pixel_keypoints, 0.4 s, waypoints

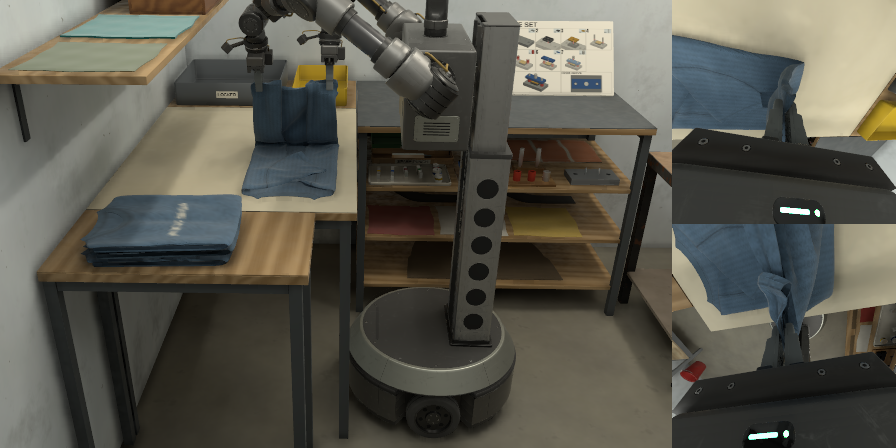R -19 -410 2073, -1 95 31, 3 -31 95, 5. L -227 -409 2070, 0 75 66, 3 -66 75, 6. Base. Camera 803, 0 -89 -45

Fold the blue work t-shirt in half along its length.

R493248482493312484492311480 L418254484422307484421316480 B500500500
